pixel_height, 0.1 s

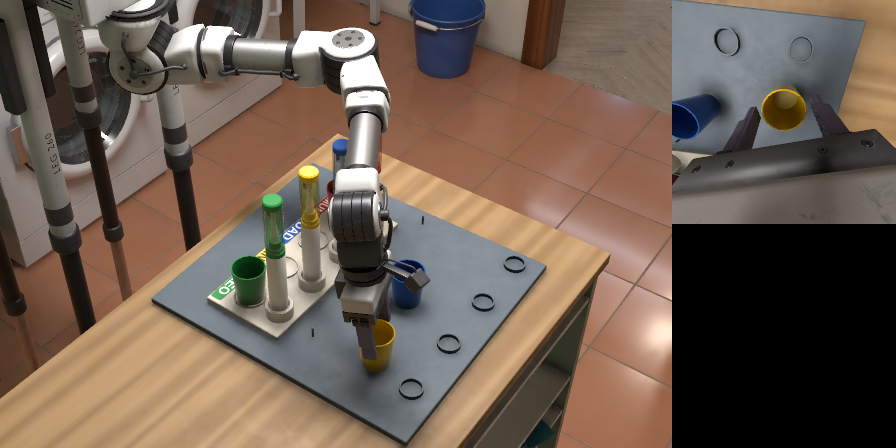R 54 1073 977, 15 99 -4, -29 0 -96, 69. Base. Camera 1151, 0 66 75, 100 1 0

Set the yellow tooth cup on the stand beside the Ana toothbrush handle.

R375331078500500500483 B500500500
